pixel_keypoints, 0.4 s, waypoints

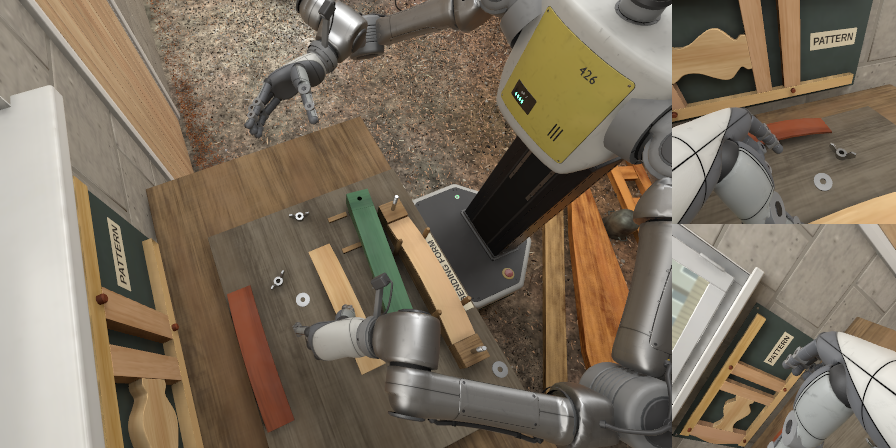R -101 -192 647, -5 94 -34, -95 6 29, 104, tips 9 -10 133, 25 112 135, 7 113 135, -11 113 131. L -28 185 700, -17 -4 98, 92 -36 15, 58, tips 10 0 134, 16 -102 135, 7 -47 80, -11 -43 71. Base. Camera 835, -1 -43 -90

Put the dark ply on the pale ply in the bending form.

R451267500476336500415351500 L409726483435673488394699484t500500500i500500500m500500500r500500499 B500500500
